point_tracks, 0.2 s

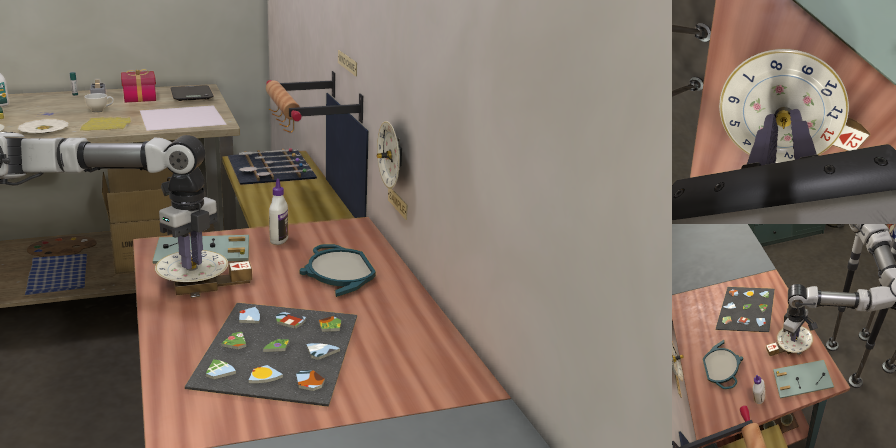R -294 74 1562, -1 93 38, 63 -29 72, 17. Base. Camera 744, 1 -92 -39
0: (187.0, 204.1, 1.517)
1: (183.7, 262.1, 1.548)
2: (197.6, 256.2, 1.575)
base: (0.000, 0.000, 0.000)

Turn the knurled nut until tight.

0: (186.8, 204.3, 1.517)
1: (183.7, 261.6, 1.552)
2: (197.7, 256.7, 1.574)
